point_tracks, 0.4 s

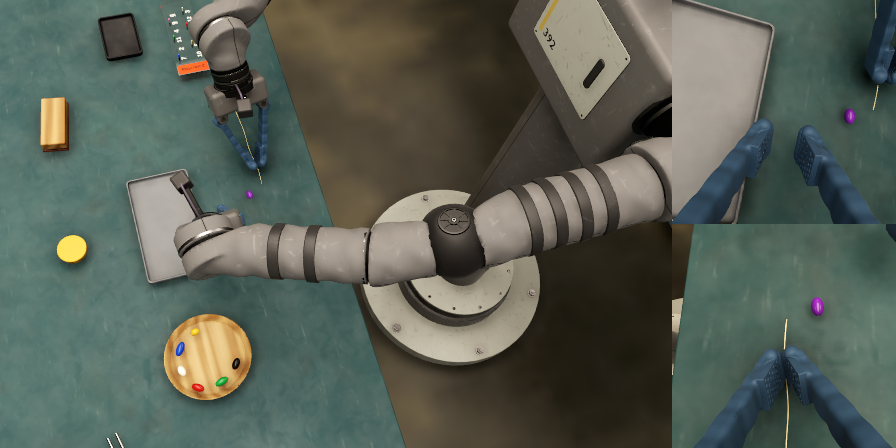R -148 -117 1323, 16 77 62, -88 40 -26, 0. L -211 -10 1240, -15 -17 97, 95 -31 9, 19. Camera 1203, 10 -39 -92
0: (238.3, 102.1, 1.248)
1: (259.3, 157.2, 1.325)
2: (249.4, 161.2, 1.320)
10: (210.4, 230.0, 1.123)
11: (223.1, 213.7, 1.242)
12: (201.0, 220.8, 1.238)

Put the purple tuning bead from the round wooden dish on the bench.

0: (221.5, 106.1, 1.241)
1: (245.1, 160.1, 1.320)
2: (235.5, 164.8, 1.314)
10: (210.4, 230.0, 1.123)
11: (223.0, 213.7, 1.242)
12: (201.0, 220.8, 1.238)
